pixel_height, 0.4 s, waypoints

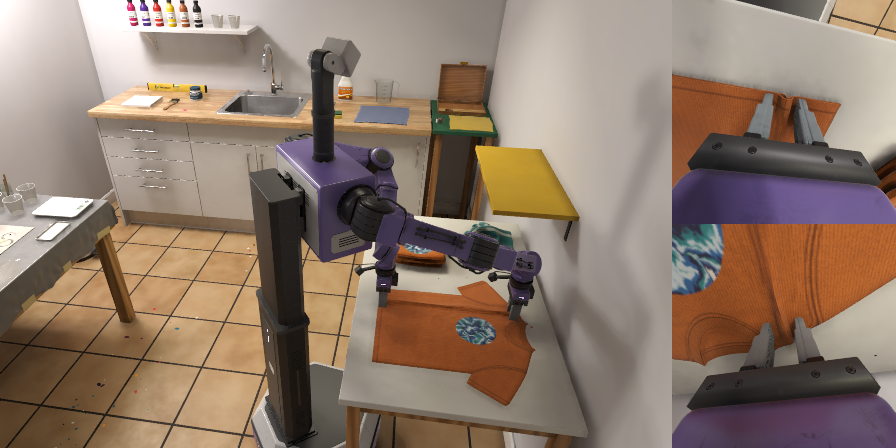R 600 1080 1163, 0 100 0, 15 0 99, 31. L 166 1079 1227, 0 100 0, 15 0 99, 32. Base. Camera 1094, 0 53 85, 100 0 0

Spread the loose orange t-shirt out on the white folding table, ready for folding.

R511313011500500500489 L382299013500500500489 B501500500
